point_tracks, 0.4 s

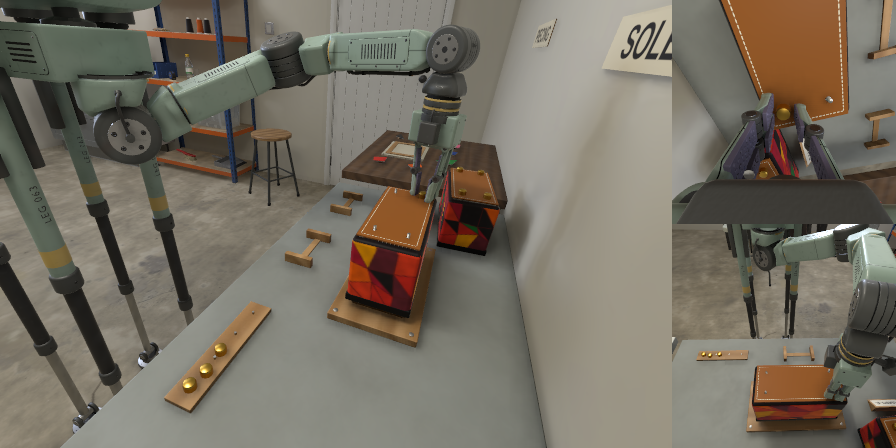R 178 -71 637, -6 87 49, -80 -34 50, 24. Base. Camera 1209, 6 -87 -49
0: (435.7, 127.2, 0.578)
1: (433.4, 190.7, 0.626)
2: (413.0, 184.6, 0.648)
base: (0.000, 0.000, 0.000)

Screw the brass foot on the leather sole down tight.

0: (435.8, 127.0, 0.577)
1: (432.6, 186.8, 0.643)
2: (413.3, 188.1, 0.631)
